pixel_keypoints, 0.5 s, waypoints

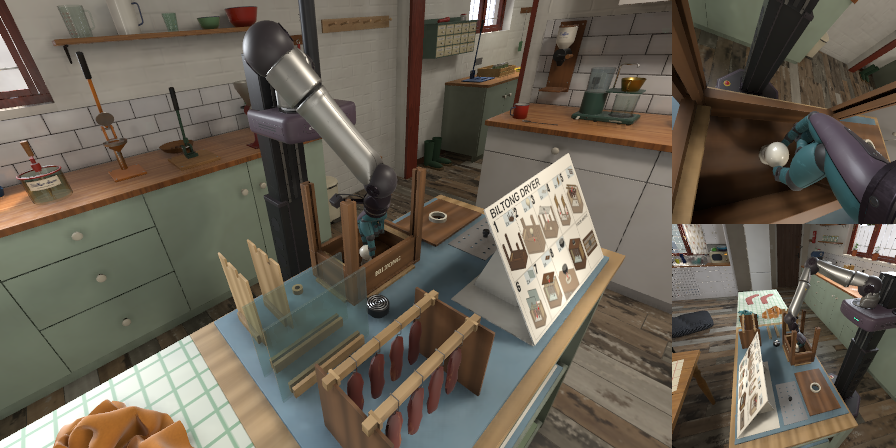R 89 70 901, 10 95 30, -15 -28 95, 18, tips 11 23 124, 15 67 125, 6 45 63, -10 43 56, -22 42 51. Base. Camera 597, -8 -86 -51

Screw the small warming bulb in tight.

R527474500532542491527532507t503489500i500512500m500499505r500498504l500499504 B500500500
